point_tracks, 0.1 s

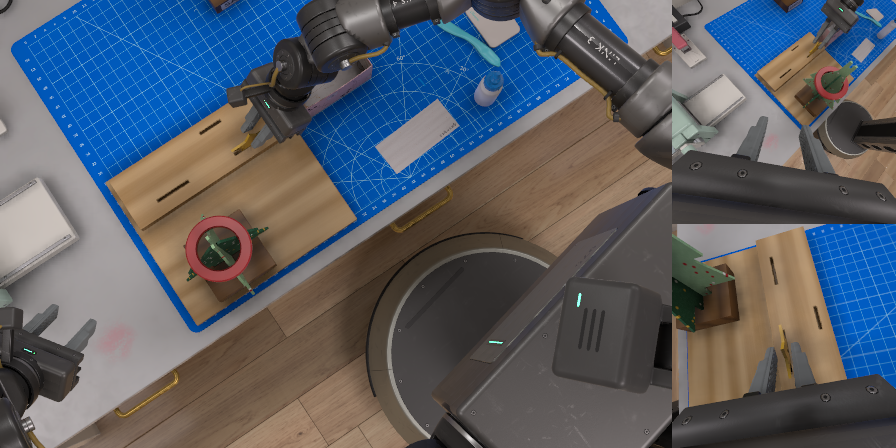R -133 -147 1366, -44 41 80, -56 -82 11, 20. L -352 130 1114, 20 -40 89, 93 35 -5, 44. Base. Camera 1415, -1 -12 -99
0: (281.5, 93.1, 1.270)
1: (259.8, 142.5, 1.364)
2: (246.1, 122.4, 1.368)
10: (19.6, 372.2, 1.007)
11: (90.6, 330.0, 1.113)
12: (46.3, 312.6, 1.116)
base: (0.000, 0.000, 0.000)

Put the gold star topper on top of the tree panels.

0: (280.3, 94.9, 1.273)
1: (258.5, 143.9, 1.367)
2: (245.0, 123.7, 1.372)
10: (19.8, 372.3, 1.007)
11: (90.8, 330.1, 1.112)
12: (46.5, 312.7, 1.116)
